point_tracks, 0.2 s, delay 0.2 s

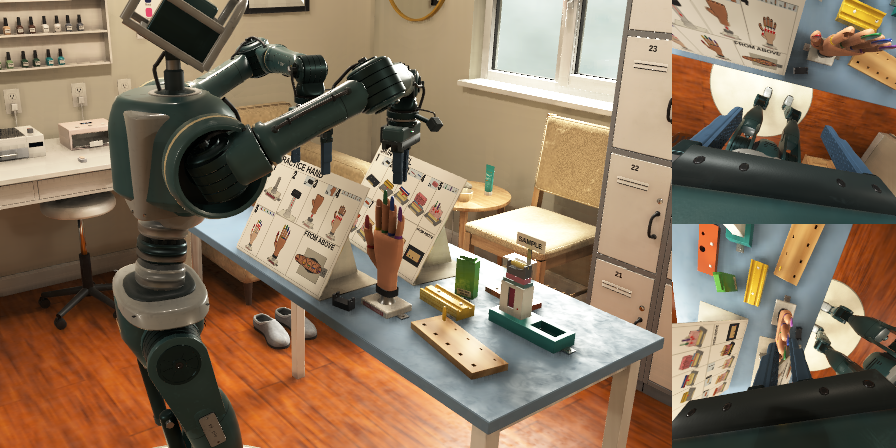R 143 -104 1661, -1 94 34, -45 30 -84, 16. L -58 -138 1676, -1 94 34, 58 28 -76, 110. Base. Camera 806, 1 -94 -35
0: (401.2, 123.4, 1.620)
1: (402.0, 174.4, 1.676)
2: (395.9, 178.4, 1.646)
10: (309.2, 109.2, 1.635)
11: (325.8, 168.5, 1.627)
12: (293.7, 155.8, 1.726)
base: (0.000, 0.000, 0.000)

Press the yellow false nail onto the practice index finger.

0: (417.1, 126.0, 1.600)
1: (413.0, 177.4, 1.657)
2: (415.5, 182.0, 1.623)
10: (309.1, 109.2, 1.635)
11: (325.7, 168.6, 1.627)
12: (293.6, 155.8, 1.726)
